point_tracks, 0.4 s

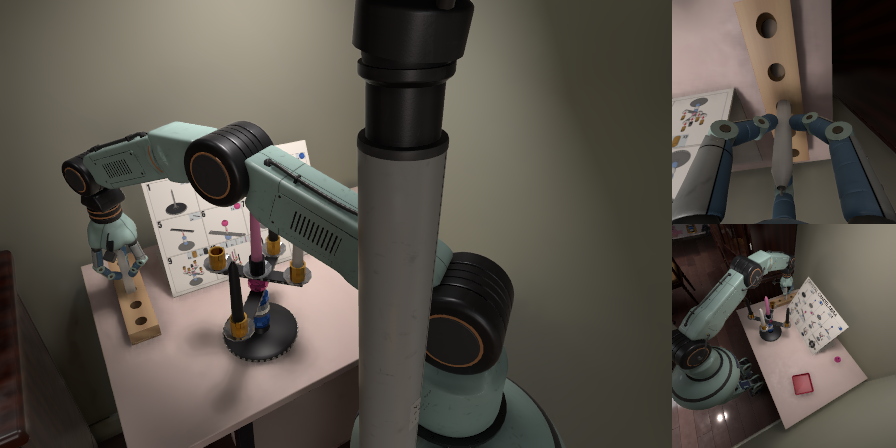R -466 102 946, -6 80 60, -99 -14 9, 15, tips 0 -16 145, 13 8 146, -13 8 146. Base. Camera 769, 7 -80 -59
0: (109.7, 226.3, 0.874)
1: (131.1, 270.6, 0.945)
2: (116.2, 268.2, 0.948)
3: (0.000, -0.016, 0.145)
4: (0.013, 0.008, 0.146)
5: (-0.013, 0.008, 0.146)
base: (0.000, 0.000, 0.000)

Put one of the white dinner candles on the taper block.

0: (109.8, 226.6, 0.874)
1: (133.3, 271.2, 0.945)
2: (114.3, 268.2, 0.949)
3: (0.000, -0.021, 0.146)
4: (0.018, 0.010, 0.146)
5: (-0.018, 0.011, 0.146)
